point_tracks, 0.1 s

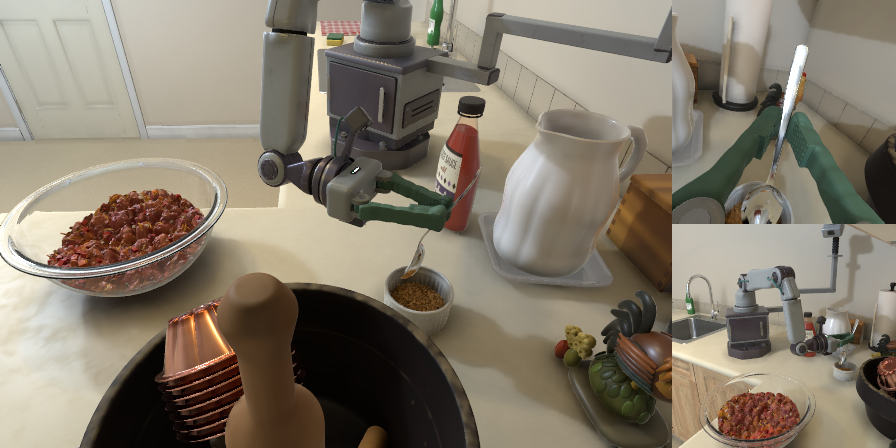R 113 -13 471, 86 29 -41, -50 50 -70, 7. Camera 432, 1 -81 -59
0: (342.9, 184.0, 0.520)
1: (439.6, 205.6, 0.480)
2: (431.5, 217.2, 0.461)

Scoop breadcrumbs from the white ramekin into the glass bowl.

0: (346.1, 186.0, 0.520)
1: (442.1, 209.2, 0.478)
2: (436.3, 217.9, 0.464)
